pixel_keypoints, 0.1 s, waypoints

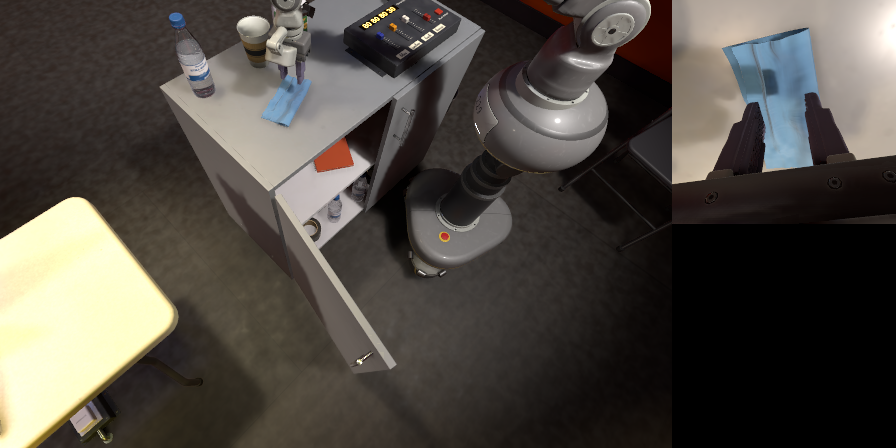R -120 -408 903, -6 42 91, 94 33 -9, 38. Camera 1536, 5 -42 -90

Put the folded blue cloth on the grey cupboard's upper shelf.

R453216500447272501466281500
